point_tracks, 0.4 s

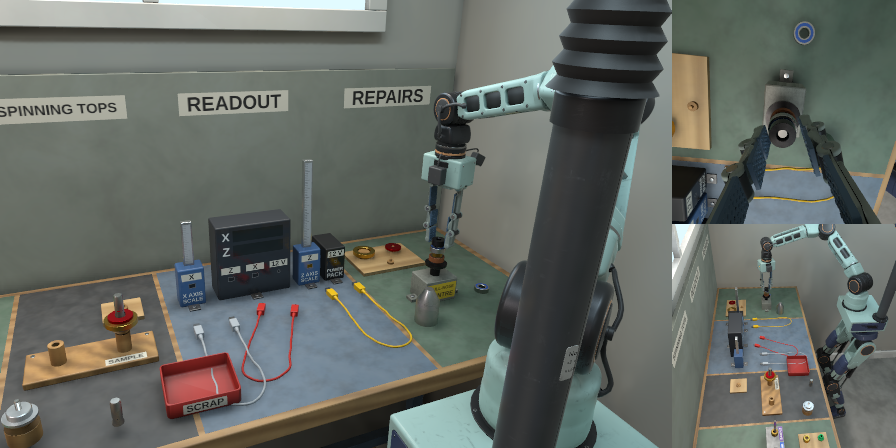R 232 24 1194, -4 92 38, 71 29 -64, 37. Base. Camera 621, 3 -92 -38
0: (445.6, 182.5, 1.149)
1: (428.9, 230.1, 1.213)
2: (450.3, 237.9, 1.176)
base: (0.000, 0.000, 0.000)

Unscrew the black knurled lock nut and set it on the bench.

0: (445.4, 182.7, 1.149)
1: (431.3, 231.6, 1.207)
2: (447.3, 236.8, 1.182)
